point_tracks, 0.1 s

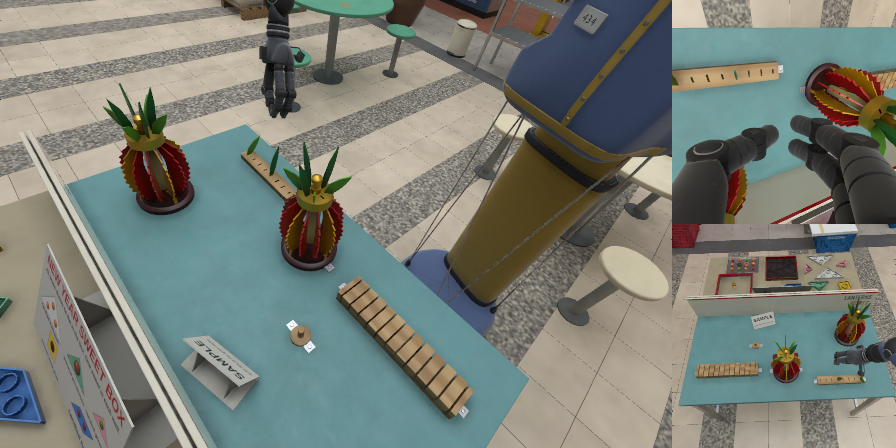R -170 -325 929, -10 91 40, 61 38 -70, 11, tips 0 -18 177, 15 16 178, -15 16 178. Base. Camera 813, 13 -64 -76
0: (276.3, 61.2, 0.880)
1: (272.3, 107.5, 0.940)
2: (277.7, 109.0, 0.918)
3: (0.000, -0.018, 0.177)
4: (0.015, 0.016, 0.178)
5: (-0.015, 0.016, 0.178)
base: (0.000, 0.000, 0.000)

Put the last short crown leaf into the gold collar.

0: (275.9, 67.5, 0.937)
1: (269.6, 110.4, 0.994)
2: (273.5, 112.0, 0.969)
4: (0.015, 0.017, 0.178)
